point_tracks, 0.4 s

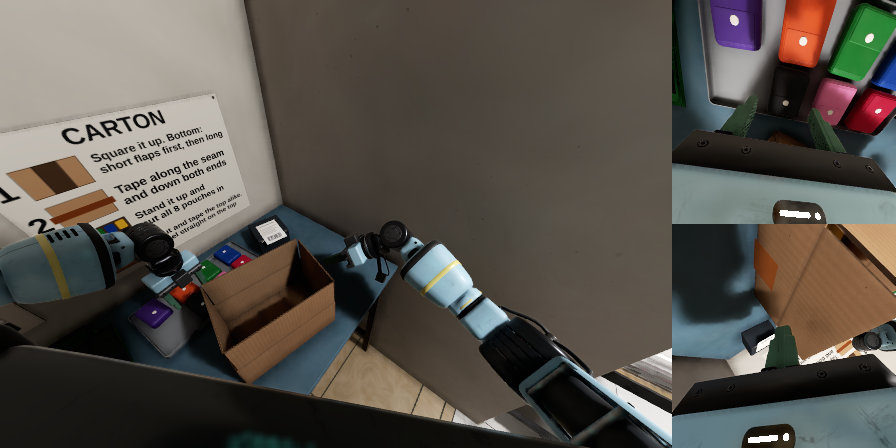R -21 107 645, -83 36 43, -37 22 -90, 0. L -410 195 630, 0 75 66, 51 -57 64, 71. Base. Head 9 41. Camera 650, 0 -75 -66
0: (364.7, 247.1, 0.593)
1: (329.1, 258.9, 0.654)
2: (326.3, 261.4, 0.636)
10: (168.5, 265.8, 0.551)
11: (203.8, 280.4, 0.660)
12: (173.6, 305.3, 0.601)
base: (0.000, 0.000, 0.000)
head: (0.149, 0.722)

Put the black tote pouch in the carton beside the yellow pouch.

0: (364.6, 247.1, 0.593)
1: (329.1, 258.9, 0.654)
2: (326.3, 261.5, 0.636)
10: (182.5, 279.6, 0.594)
11: (213.0, 291.1, 0.704)
12: (185.9, 315.5, 0.644)
head: (0.152, 0.723)
